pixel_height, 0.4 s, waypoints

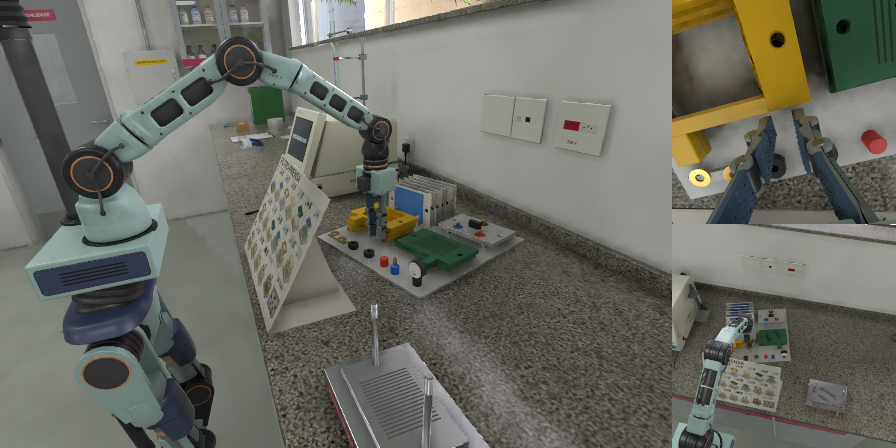R 84 444 935, -1 100 0, 58 0 -81, 22. Base. Camera 498, -3 41 91, 100 7 0

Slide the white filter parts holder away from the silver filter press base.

R378237028500500500500 B500500500
